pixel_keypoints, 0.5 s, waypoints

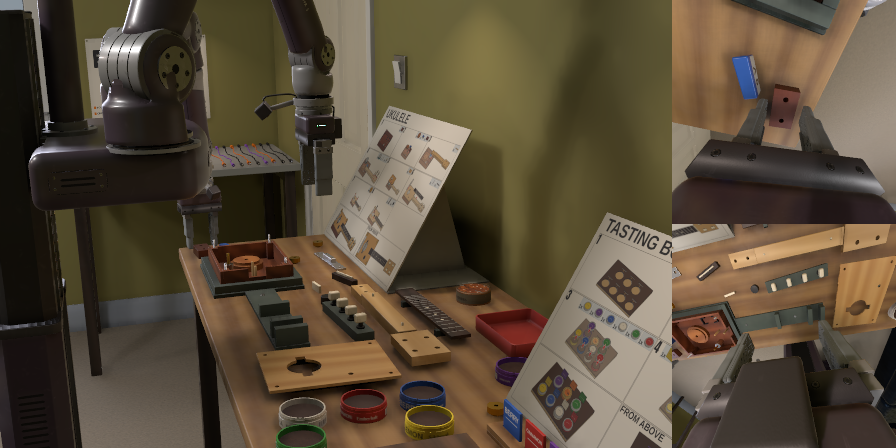R -35 -72 1514, 3 97 24, 26 22 -94, 94. L -315 41 2014, 3 97 24, -93 11 -35, 46. Base. Camera 549, -3 -97 -24

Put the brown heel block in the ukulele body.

R477336500 L364460502353537502381531502 B500500500
